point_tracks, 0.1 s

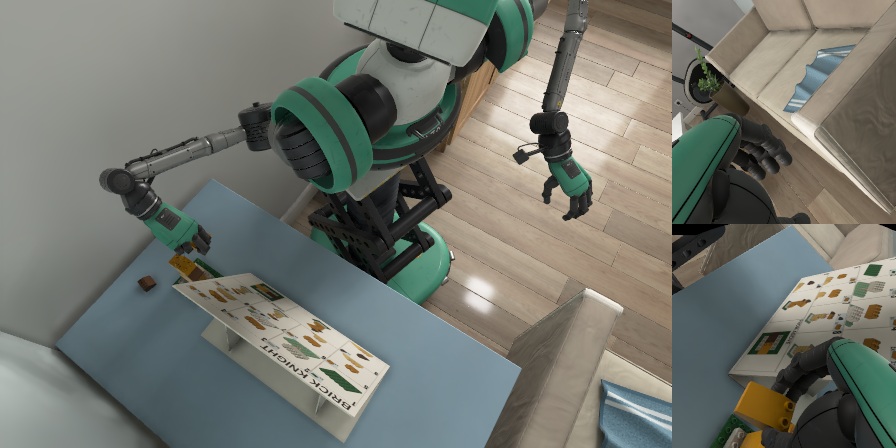R -320 42 996, 1 47 88, 88 42 -24, 26, tips 15 25 124, 24 66 125, 6 66 125, -10 42 56, -22 41 51. L 550 -41 1088, 12 58 80, -56 -63 54, 46, tips 15 -17 124, 21 -77 125, 4 -78 125, -12 -78 122, -27 -80 109. Base. Camera 1782, -4 -46 -89
0: (176.6, 215.6, 0.890)
1: (186.2, 237.2, 1.001)
2: (202.2, 245.8, 0.990)
3: (0.015, 0.025, 0.124)
4: (0.024, 0.066, 0.125)
5: (0.006, 0.066, 0.125)
6: (-0.010, 0.042, 0.056)
7: (-0.022, 0.041, 0.051)
10: (571.8, 173.8, 0.991)
11: (545.9, 198.3, 1.105)
12: (567.8, 214.5, 1.070)
13: (0.015, -0.017, 0.124)
14: (0.021, -0.077, 0.125)
15: (0.004, -0.078, 0.125)
16: (-0.012, -0.078, 0.122)
17: (-0.027, -0.080, 0.109)
base: (0.000, 0.000, 0.000)

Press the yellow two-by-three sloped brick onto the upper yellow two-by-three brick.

0: (183.8, 211.0, 0.905)
1: (195.5, 234.2, 1.014)
2: (206.5, 239.6, 1.007)
3: (0.018, 0.054, 0.114)
4: (0.022, 0.051, 0.120)
5: (0.005, 0.052, 0.119)
6: (-0.011, 0.042, 0.056)
7: (-0.021, 0.041, 0.051)
10: (571.8, 173.8, 0.991)
11: (545.9, 198.3, 1.105)
12: (567.9, 214.5, 1.070)
13: (0.015, -0.016, 0.124)
14: (0.021, -0.078, 0.125)
